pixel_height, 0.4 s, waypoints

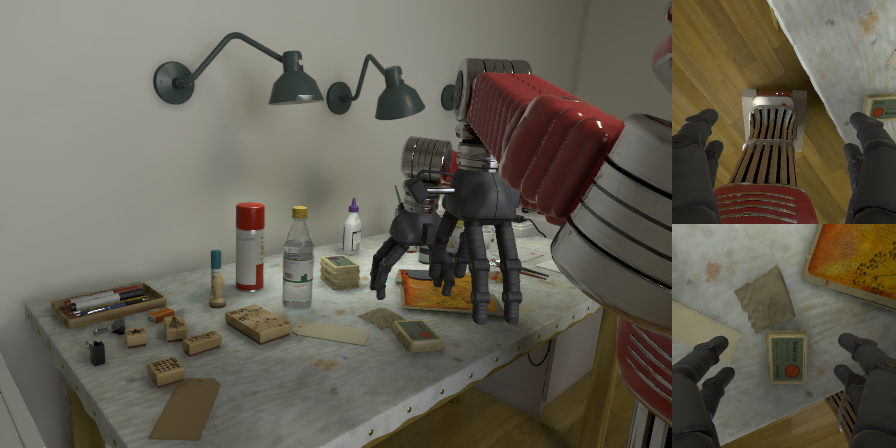R 152 312 861, -2 99 10, 97 0 24, 110, tips 19 -63 147, 18 62 147, -18 62 147, -18 -63 147. L 175 210 582, 0 100 0, -15 0 99, 126, tips 18 74 147, 18 -74 147, -18 -74 147, -18 74 147. Camera 401, 1 23 97, 100 -5 0

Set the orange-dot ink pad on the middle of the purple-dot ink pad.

R417291088500501500501t500500500i500500500m500500500r500500500 L468287191500500500500
